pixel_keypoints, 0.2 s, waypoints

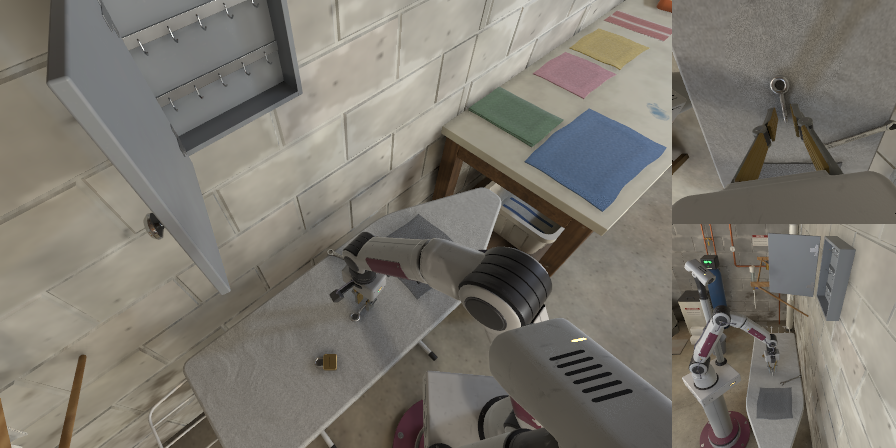R 81 220 1031, 7 57 82, -77 -49 41, 25. Camera 1892, -7 -56 -82

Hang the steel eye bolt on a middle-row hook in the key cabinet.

R527589512532623513522611510
